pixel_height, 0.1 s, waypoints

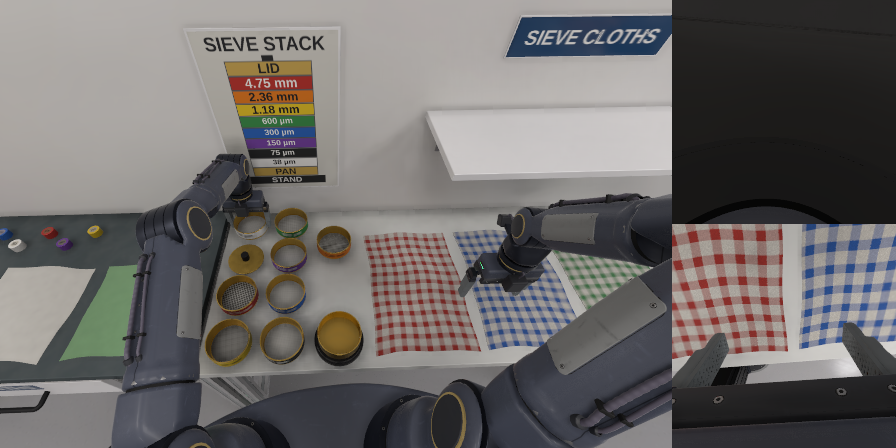R 347 619 320, 0 100 0, 100 0 3, 110. L -268 725 610, 0 100 0, 100 0 2, 102. Base. Head -6 50. Camera 751, 0 77 64, 100 0 0

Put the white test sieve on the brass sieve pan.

R489289133 L250222026500499500490
